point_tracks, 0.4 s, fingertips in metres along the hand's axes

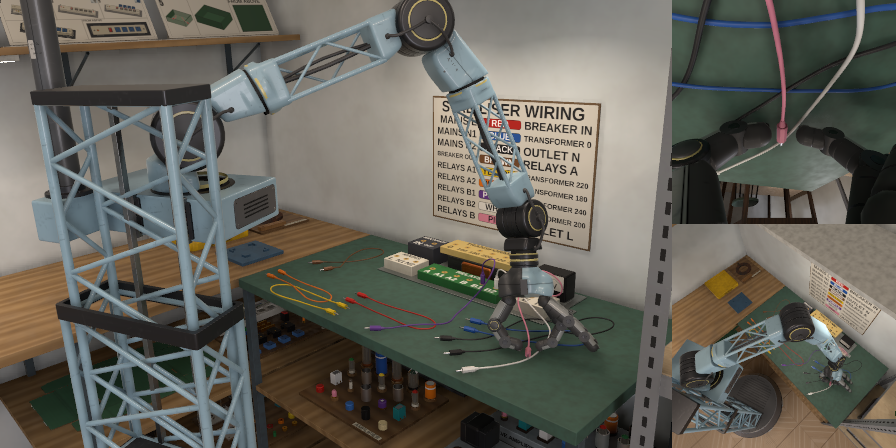R 412 266 1320, 5 100 -4, 94 -6 -34, 25, tips 0 -25 158, 30 125 156, 0 23 160, -30 125 157. Camera 1505, -5 -96 -29
0: (525.0, 291.4, 1.325)
1: (517.4, 347.8, 1.328)
2: (539.4, 348.0, 1.312)
3 thumb: (0.000, -0.025, 0.158)
4 index: (0.030, 0.125, 0.156)
5 middle: (0.000, 0.023, 0.160)
6 ring: (-0.030, 0.125, 0.157)

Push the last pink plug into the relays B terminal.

0: (524.8, 291.4, 1.325)
1: (519.3, 347.8, 1.326)
2: (536.9, 348.0, 1.314)
3 thumb: (0.000, -0.022, 0.158)
4 index: (0.030, 0.126, 0.157)
5 middle: (0.000, 0.018, 0.160)
6 ring: (-0.030, 0.124, 0.157)
